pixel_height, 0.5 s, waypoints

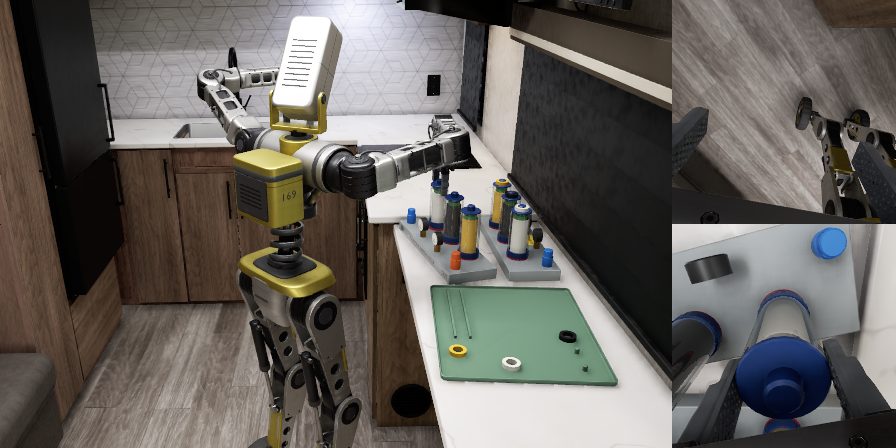R 321 691 1968, 0 100 0, -24 0 97, 58. L -137 566 2191, 0 100 0, 68 0 -74, 110. Base. Camera 862, -1 38 93, 100 1 0

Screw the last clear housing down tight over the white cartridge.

R439188171500627500498 L298134295500500500500
